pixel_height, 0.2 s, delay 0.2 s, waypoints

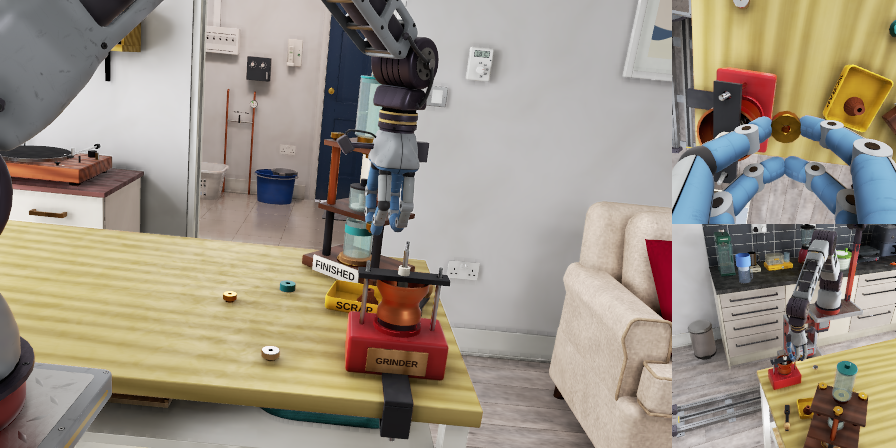R 104 248 939, 0 100 1, -16 -1 99, 19, tips 18 -15 147, 18 19 147, -18 6 143, -18 -6 143. Base. Camera 454, 3 26 96, 100 -10 0

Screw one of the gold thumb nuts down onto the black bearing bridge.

R428213238500494499485t500514495i500480493m500492496r500508496 B500500500
